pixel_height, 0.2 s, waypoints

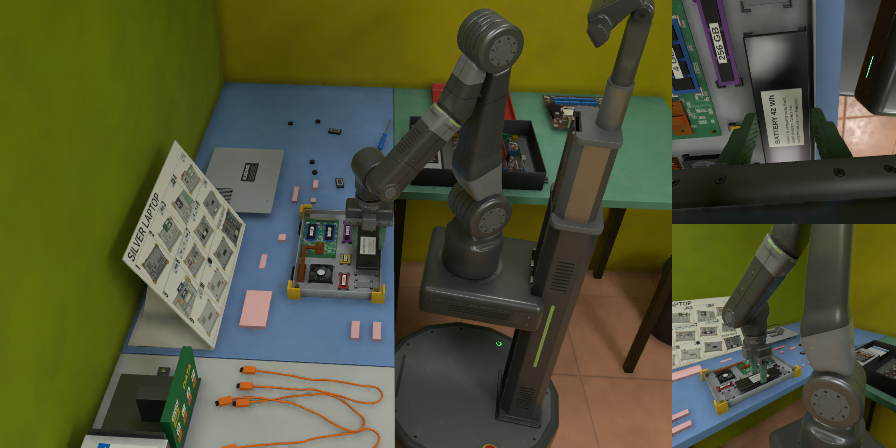R 81 1104 1231, 0 100 0, 100 0 -6, 52. Base. Camera 1151, 0 65 76, 100 0 0

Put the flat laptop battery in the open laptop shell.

R367242047500500500490 B500500500
